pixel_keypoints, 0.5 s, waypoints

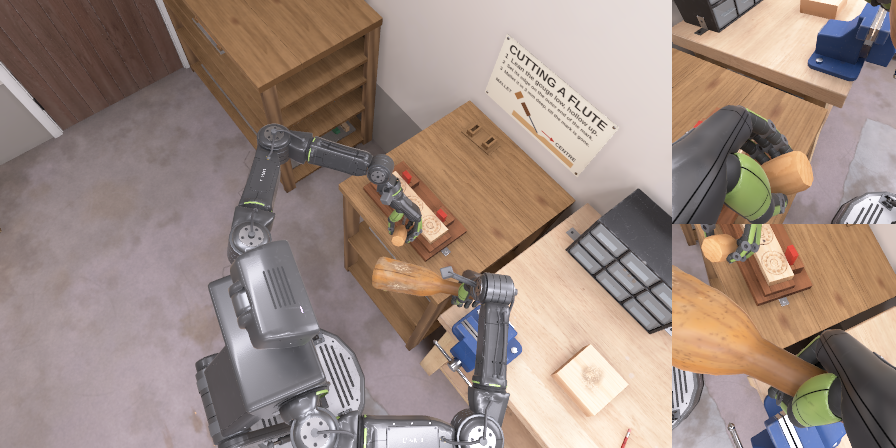R 307 196 1237, -23 67 70, 29 -64 71, 0, tips 14 47 121, 21 45 124, 5 43 122, -13 47 122, -27 47 108. L 187 38 1402, -17 81 57, -98 -17 -6, 30, tips -5 -22 121, 20 -65 124, 5 -68 125, -12 -71 122, -28 -67 109. Base. Camera 2278, -2 -42 -91

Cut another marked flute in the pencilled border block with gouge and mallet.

R640571498618617499619608499t510534479i495468477m501493496l500499500 L574467499557517499569520499t512463489i499515495m499511496r500506498l501501500 B500500500
